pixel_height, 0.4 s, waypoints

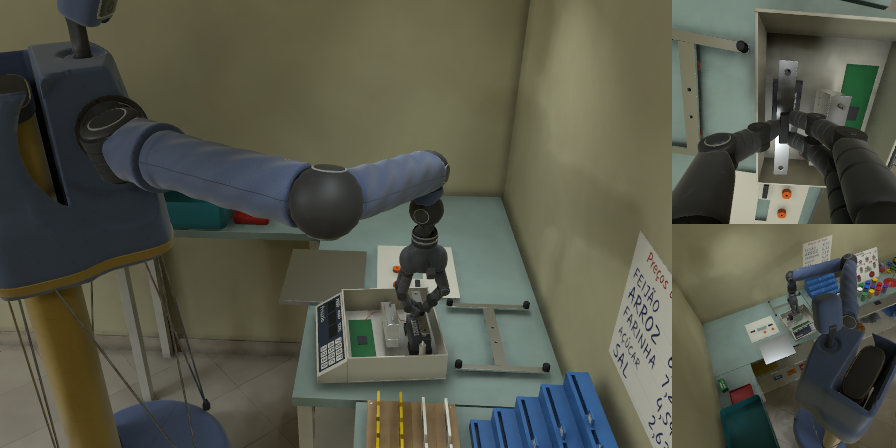R 197 926 1241, 1 100 1, -100 1 -5, 7, tips 0 -15 176, 15 14 178, -15 14 178. Base. Camera 1048, 0 49 87, 100 1 0

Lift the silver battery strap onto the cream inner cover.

R426274155499499500493t500512495i500489496m500491496 B500500500
